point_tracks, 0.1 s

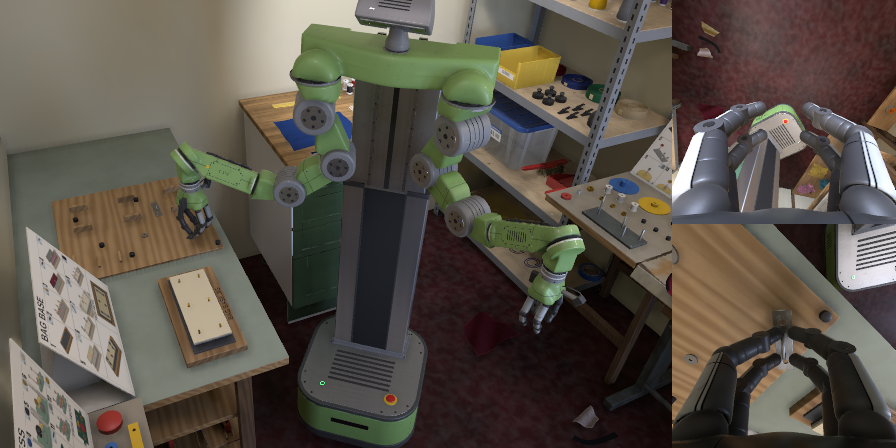R -438 12 1861, -4 80 60, 91 28 -31, 5, tips 18 -9 145, 18 12 146, -18 13 147, -18 -11 148. L 513 244 1520, -4 80 60, -72 39 -58, 40, tips 18 28 147, 18 -28 146, -18 -28 146, -18 28 146. Base. Camera 2031, 4 -80 -60
0: (190.8, 195.2, 1.789)
1: (191.5, 225.8, 1.865)
2: (198.2, 228.1, 1.857)
3: (0.018, -0.009, 0.145)
4: (0.018, 0.012, 0.146)
5: (-0.018, 0.013, 0.147)
6: (-0.018, -0.011, 0.148)
10: (548.0, 283.8, 1.448)
11: (529.7, 324.3, 1.503)
12: (541.9, 313.1, 1.537)
13: (0.018, 0.028, 0.147)
14: (0.018, -0.028, 0.146)
15: (-0.018, -0.028, 0.146)
16: (-0.018, 0.028, 0.146)
base: (0.000, 0.000, 0.000)

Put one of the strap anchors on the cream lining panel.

0: (187.5, 200.7, 1.740)
1: (189.2, 232.0, 1.816)
2: (194.4, 234.2, 1.808)
3: (0.018, -0.009, 0.144)
4: (0.018, 0.007, 0.144)
5: (-0.018, 0.006, 0.144)
6: (-0.018, -0.002, 0.143)
10: (547.9, 284.0, 1.448)
11: (529.6, 324.4, 1.503)
12: (541.9, 313.1, 1.537)
